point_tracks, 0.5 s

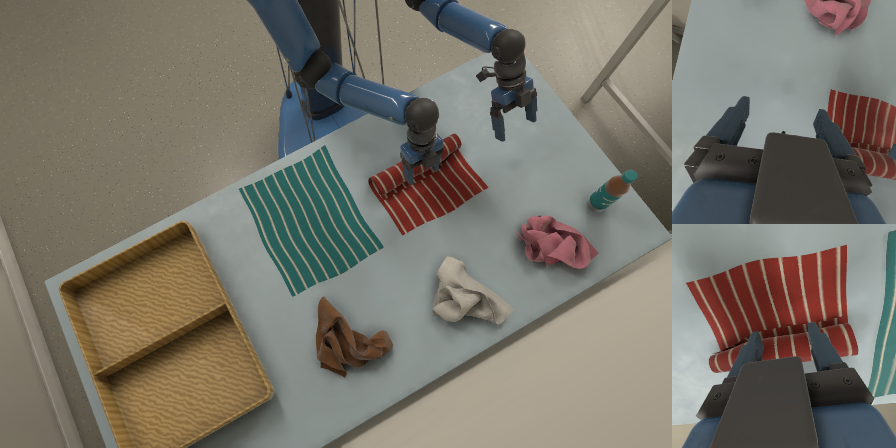R 223 -136 1340, 14 48 87, -88 47 -12, 66. L 468 -255 1338, 30 71 63, -84 51 -18, 94. Base. Camera 1318, -4 -31 -95
0: (420.8, 142.5, 1.236)
1: (434.6, 163.4, 1.345)
2: (406.4, 178.3, 1.335)
10: (510.9, 84.3, 1.262)
11: (497.6, 135.5, 1.328)
12: (531.5, 114.6, 1.348)
base: (0.000, 0.000, 0.000)

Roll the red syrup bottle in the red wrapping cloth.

0: (407.2, 123.9, 1.257)
1: (421.9, 145.9, 1.366)
2: (394.1, 160.5, 1.356)
10: (510.9, 84.2, 1.262)
11: (497.6, 135.5, 1.328)
12: (531.5, 114.6, 1.348)
base: (0.000, 0.000, -0.001)
